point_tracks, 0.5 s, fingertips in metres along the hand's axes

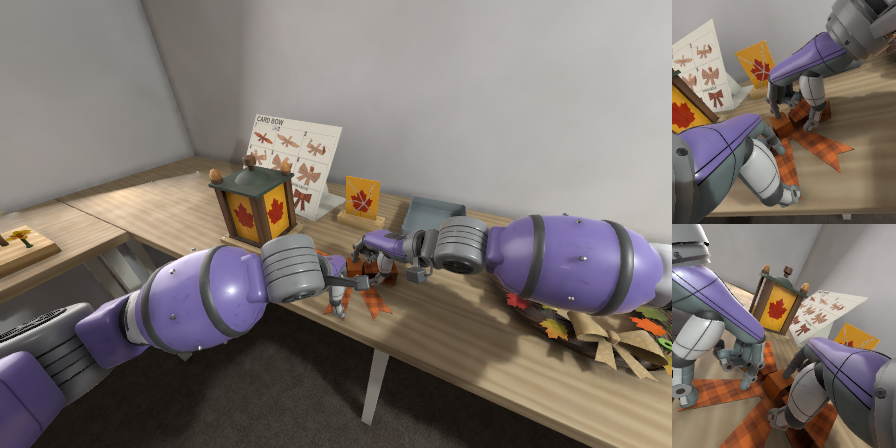R 63 103 507, -30 71 64, -53 -68 50, 32, tips 15 14 124, 15 79 125, 6 44 74, -10 40 66. L 13 153 465, 21 82 54, -11 57 -82, 32, tips 15 -14 124, 15 -79 125, 6 -44 74, -10 -40 66. Base. Camera 404, 0 -83 -56
0: (386.6, 232.1, 0.431)
1: (370.0, 277.6, 0.494)
2: (356.3, 259.6, 0.520)
3 thumb: (0.015, 0.014, 0.124)
4 index: (0.015, 0.079, 0.125)
5 middle: (0.006, 0.044, 0.074)
6 ring: (-0.010, 0.040, 0.066)
10: (328.1, 254.0, 0.401)
11: (340.1, 308.0, 0.444)
12: (342.3, 287.0, 0.487)
13 thumb: (0.015, -0.014, 0.124)
14 index: (0.015, -0.079, 0.125)
15 middle: (0.006, -0.044, 0.074)
16 ring: (-0.010, -0.040, 0.066)
base: (0.000, 0.000, 0.000)

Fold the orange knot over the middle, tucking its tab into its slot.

0: (386.6, 230.2, 0.429)
1: (370.1, 276.3, 0.492)
2: (356.3, 258.4, 0.518)
3 thumb: (0.015, 0.014, 0.125)
4 index: (0.015, 0.080, 0.125)
6 ring: (-0.010, 0.040, 0.067)
10: (328.4, 256.4, 0.405)
11: (340.0, 310.0, 0.447)
12: (342.2, 289.3, 0.490)
13 thumb: (0.015, -0.015, 0.124)
14 index: (0.016, -0.081, 0.125)
15 middle: (0.006, -0.044, 0.075)
